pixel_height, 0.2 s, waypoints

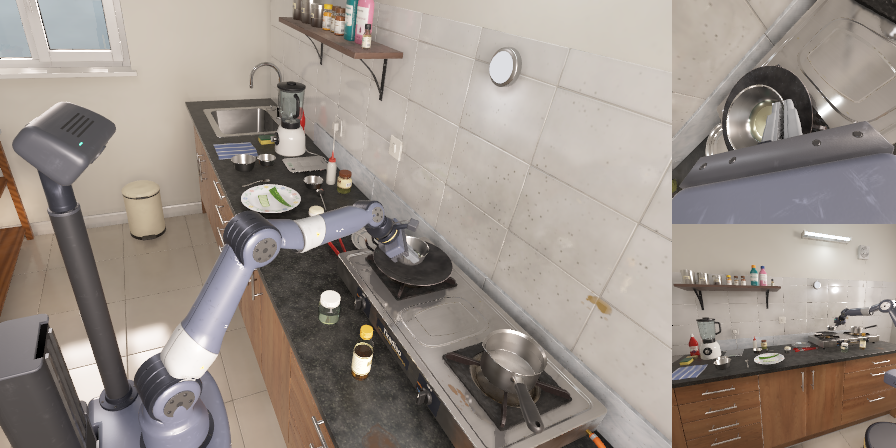R 276 705 990, 69 70 19, 3 23 -97, 5. Base. Camera 931, 4 53 85, 100 -8 0

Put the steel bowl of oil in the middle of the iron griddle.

R414250224501492499496 B500500500
